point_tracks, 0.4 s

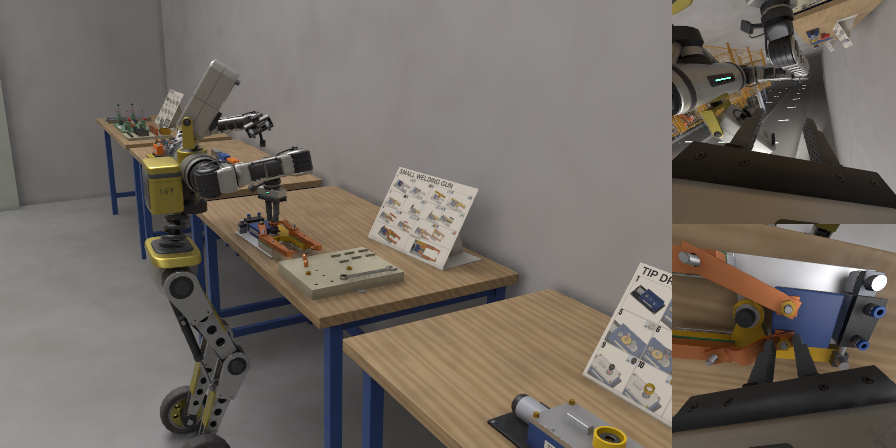R -242 -22 2476, 0 95 31, -76 -20 61, 25. L -294 -362 2538, 20 36 -91, 89 -45 2, 56. Base. Camera 1664, 0 -95 -30
0: (270.9, 186.8, 2.439)
1: (276.0, 218.3, 2.462)
2: (267.7, 216.0, 2.489)
10: (257.3, 124.0, 2.647)
11: (268.8, 126.2, 2.539)
12: (251.5, 135.0, 2.537)
base: (0.000, 0.000, 0.000)

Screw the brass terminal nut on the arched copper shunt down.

0: (271.0, 186.7, 2.440)
1: (273.8, 217.6, 2.470)
2: (269.9, 216.7, 2.482)
10: (257.2, 124.0, 2.648)
11: (268.7, 126.2, 2.539)
12: (251.4, 134.9, 2.537)
